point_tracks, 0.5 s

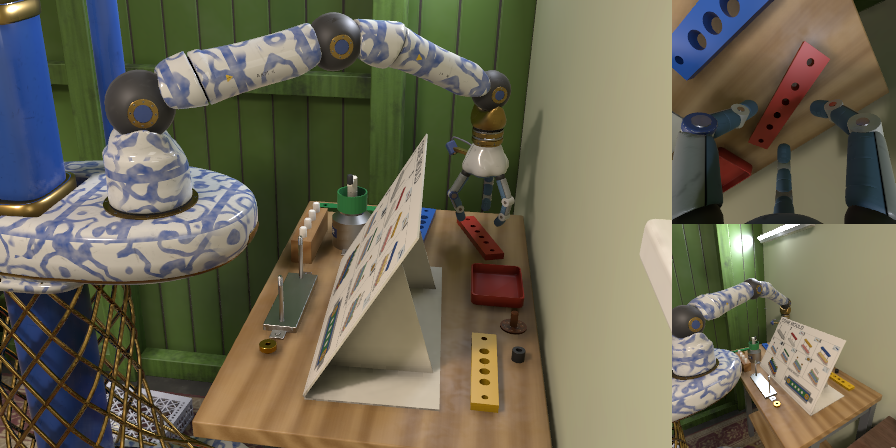R 294 -23 1499, 2 90 43, 99 -9 14, 68, tips 0 -42 147, 36 21 147, -36 21 147. Base. Camera 669, 0 -91 -42
0: (485.0, 155.5, 1.447)
1: (460.0, 213.4, 1.493)
2: (501.8, 209.7, 1.505)
3: (0.000, -0.042, 0.147)
4: (0.036, 0.021, 0.147)
5: (-0.036, 0.021, 0.147)
base: (0.000, 0.000, 0.000)

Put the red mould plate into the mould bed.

0: (489.5, 161.8, 1.454)
1: (463.8, 219.4, 1.498)
2: (505.5, 216.2, 1.510)
4: (0.037, 0.021, 0.147)
